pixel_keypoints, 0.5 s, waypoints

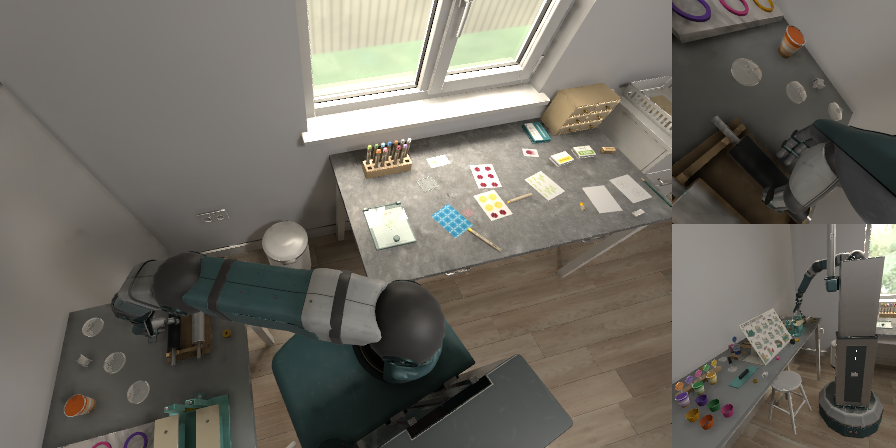R -508 304 944, 36 29 89, -89 40 23, 44, tips 15 17 124, 23 77 125, 7 76 125. Base. Head -28 58. Camera 1865, 0 -53 -85

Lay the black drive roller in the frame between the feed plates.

R302649521347645517329656519t500500500i500500500m500500500 B500500500
